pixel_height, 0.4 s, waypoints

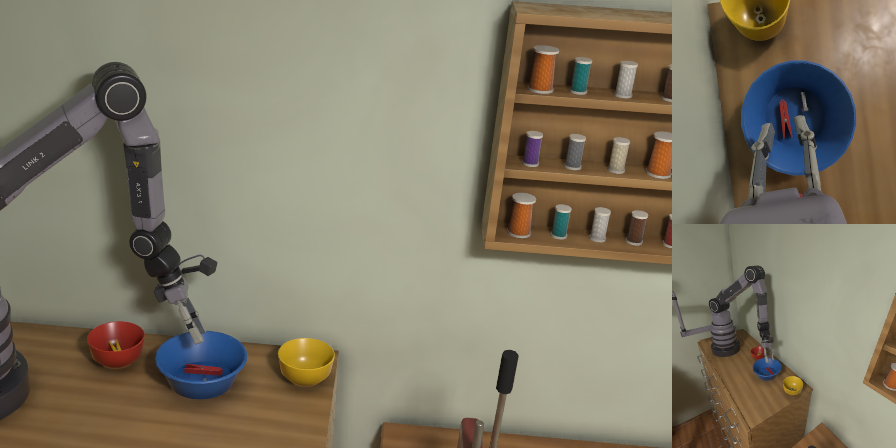R -211 948 1462, 42 90 -10, 1 -12 -99, 27. Camera 1042, 2 44 90, 100 -5 0

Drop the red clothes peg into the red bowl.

R203361026500485492500
